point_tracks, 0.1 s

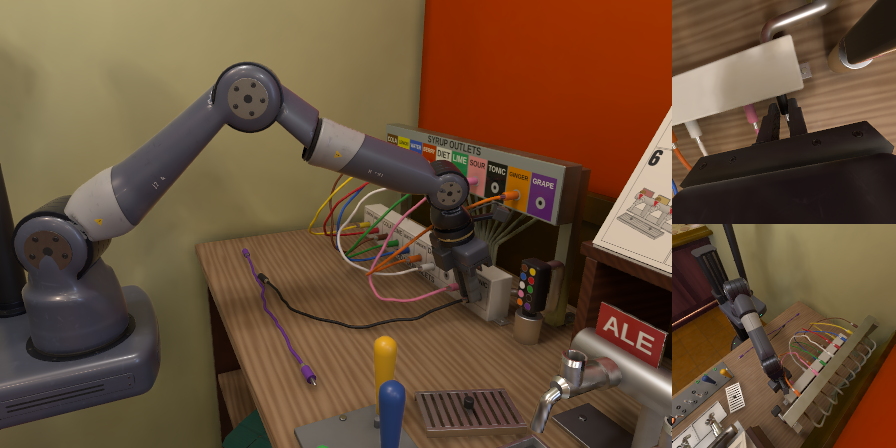R 246 125 882, 31 85 43, 39 30 -87, 15. Base. Camera 1335, 0 -95 -32
0: (455.3, 236.7, 0.830)
1: (462.7, 287.2, 0.897)
2: (474.7, 295.1, 0.867)
base: (0.000, 0.000, 0.000)

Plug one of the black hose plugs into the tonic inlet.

0: (454.6, 235.6, 0.831)
1: (460.5, 285.3, 0.902)
2: (475.6, 295.1, 0.864)
